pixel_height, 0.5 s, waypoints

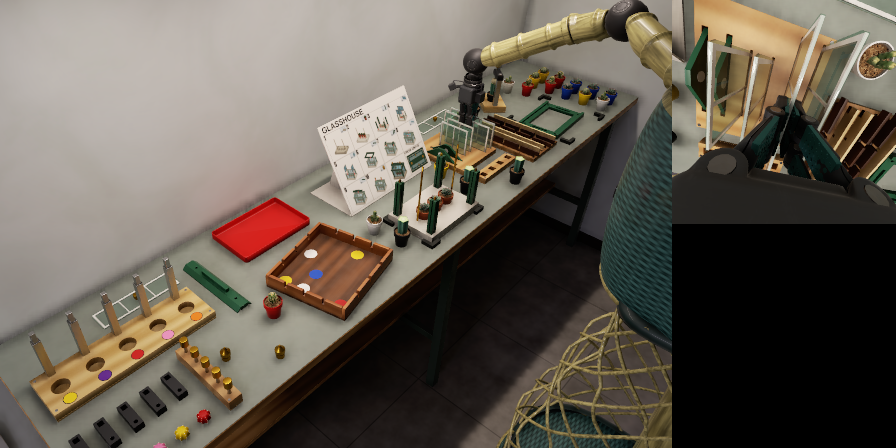R 476 1025 1901, 0 100 0, 70 0 72, 2. Base. Camera 1134, 0 62 79, 100 0 0

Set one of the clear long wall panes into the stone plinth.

R467114137500500500498 B500500500
